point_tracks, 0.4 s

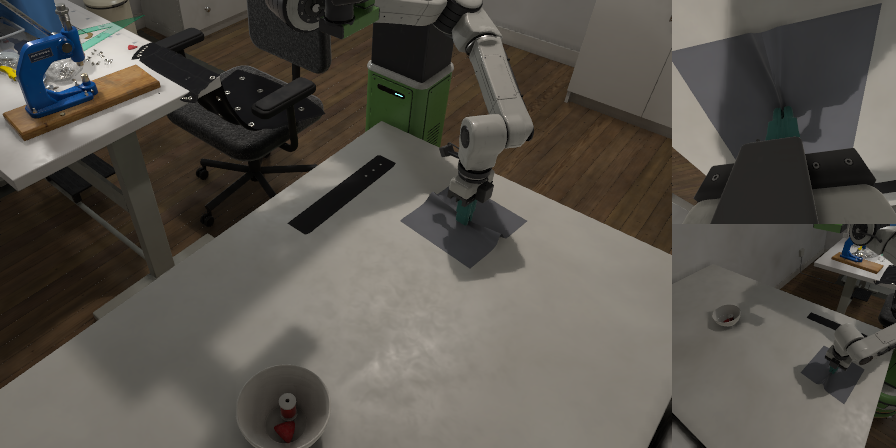R 290 -16 1278, 0 72 69, -73 47 -49, 2. Camera 1690, 0 -72 -70
0: (472.0, 174.6, 1.195)
1: (466.2, 213.6, 1.284)
2: (460.1, 218.3, 1.273)

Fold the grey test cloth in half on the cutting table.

0: (472.6, 163.3, 1.170)
1: (466.3, 204.2, 1.258)
2: (460.8, 208.3, 1.248)
